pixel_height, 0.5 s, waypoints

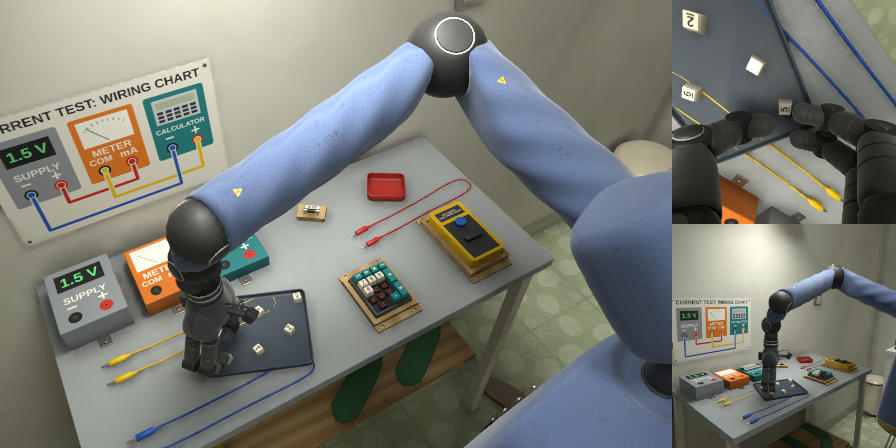R -201 917 530, 1 100 0, -34 0 -94, 14, tips 0 -19 159, 15 18 160, -15 17 160. Camera 954, 0 74 68, 100 -1 0

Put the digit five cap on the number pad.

R221355016500501502501t500500500i500500500m500500500
